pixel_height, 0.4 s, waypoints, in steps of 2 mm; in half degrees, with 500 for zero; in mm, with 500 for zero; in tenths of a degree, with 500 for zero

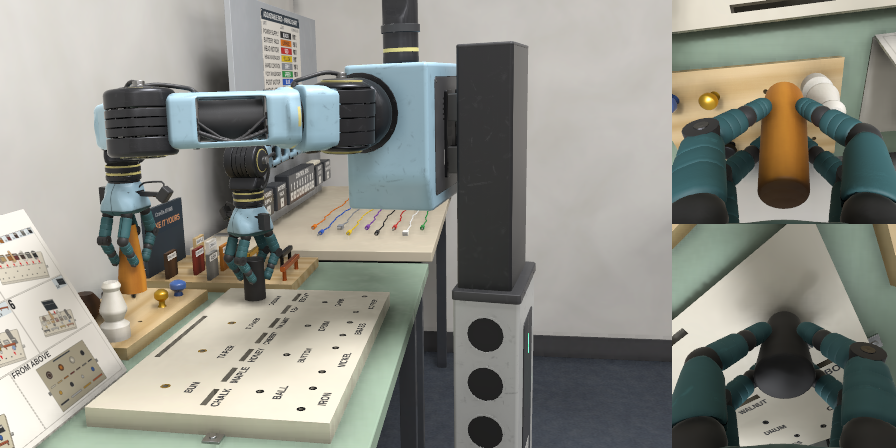R -173 355 1331, 1 100 0, 71 0 70, 20, tips 19 -18 130, 19 19 130, -19 18 131, -19 -18 131. L -373 283 1209, -1 100 0, -31 0 -95, 18, tips 19 17 130, 19 -18 130, -19 -17 131, -19 17 130. Base. Camera 1238, -1 19 98, 100 4 0

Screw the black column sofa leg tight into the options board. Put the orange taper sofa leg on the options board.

R253272442501617499485t499513495i500481492m500481492r500519492 L173267473500480499486t499488496i500517493m500519493r500483493 B500500500
